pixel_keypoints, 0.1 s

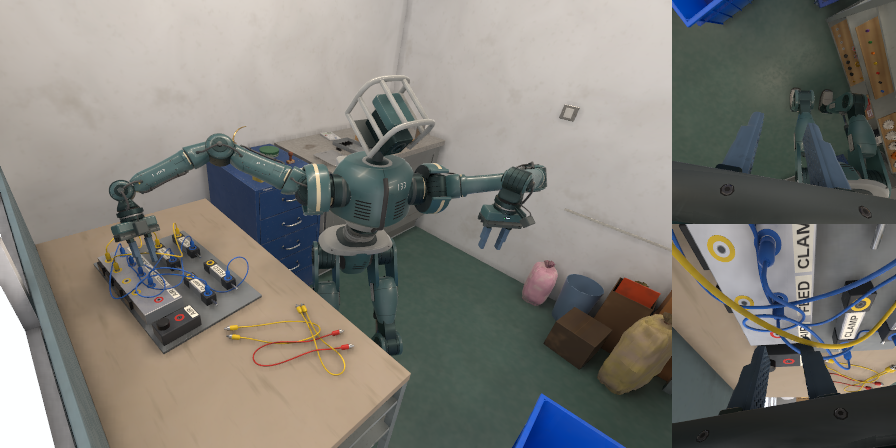R -555 105 1043, 27 95 13, 59 -27 76, 30. L 455 60 1048, -11 84 53, -99 -7 -10, 40. Base. Camera 817, 8 -85 -52

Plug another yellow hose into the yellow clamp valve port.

R313494471312559473331550485 L667477500 B500500500
